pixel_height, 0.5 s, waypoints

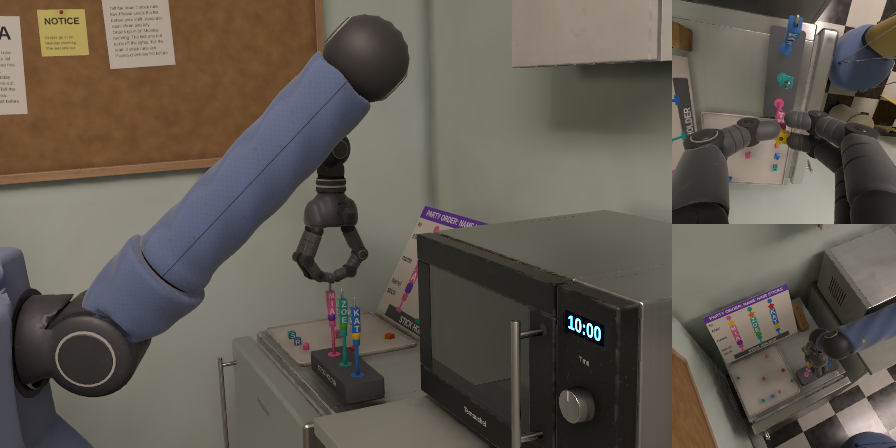R -28 397 1539, -4 100 -3, -91 -5 -42, 5, tips 0 -16 159, 15 9 159, -15 14 161. Base. Camera 597, -1 18 98, 100 5 0

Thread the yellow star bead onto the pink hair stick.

R331283193501500500495t500503499i500501500m500496498 B500500500
